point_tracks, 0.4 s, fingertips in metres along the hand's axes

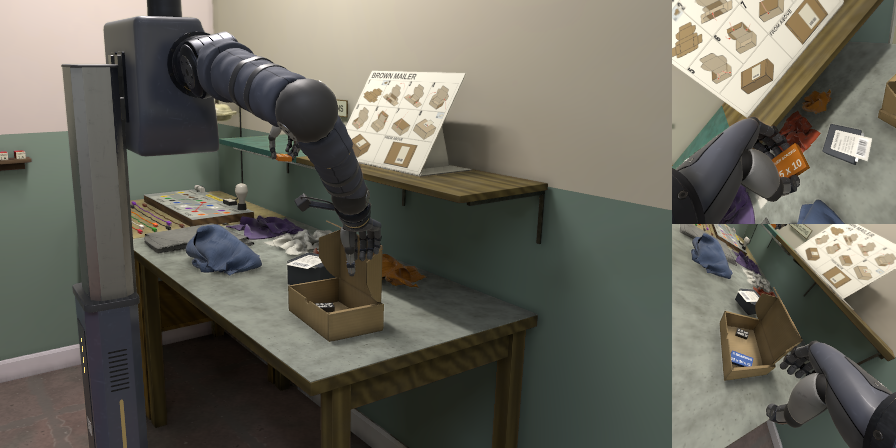R 41 82 1468, 3 92 40, 20 -40 90, 55, tips 15 11 125, 21 82 125, 4 82 125, -12 82 122, -27 84 109. L -152 -203 1988, -9 97 23, -95 -1 -32, 36, tips 15 -18 124, 21 -69 125, 4 -69 125, -12 -69 122, -27 -66 110. Base. Camera 651, 0 -97 -24
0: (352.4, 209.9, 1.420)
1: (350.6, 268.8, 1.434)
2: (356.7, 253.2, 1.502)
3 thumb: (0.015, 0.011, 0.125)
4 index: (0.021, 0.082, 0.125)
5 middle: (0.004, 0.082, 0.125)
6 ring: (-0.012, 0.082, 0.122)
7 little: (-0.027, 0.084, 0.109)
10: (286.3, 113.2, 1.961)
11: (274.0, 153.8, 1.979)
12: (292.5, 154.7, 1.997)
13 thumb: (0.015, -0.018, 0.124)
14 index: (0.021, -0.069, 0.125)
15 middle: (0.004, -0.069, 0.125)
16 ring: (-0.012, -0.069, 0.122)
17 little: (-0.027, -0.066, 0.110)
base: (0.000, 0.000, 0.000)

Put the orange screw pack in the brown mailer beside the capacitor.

0: (352.0, 209.9, 1.420)
1: (350.1, 268.8, 1.434)
2: (356.3, 253.2, 1.502)
5 middle: (0.004, 0.081, 0.125)
10: (293.1, 129.7, 1.861)
11: (278.5, 171.0, 1.882)
12: (293.2, 173.2, 1.892)
13 thumb: (0.015, -0.032, 0.122)
14 index: (0.021, -0.061, 0.123)
15 middle: (0.004, -0.066, 0.125)
16 ring: (-0.012, -0.066, 0.121)
17 little: (-0.027, -0.066, 0.109)
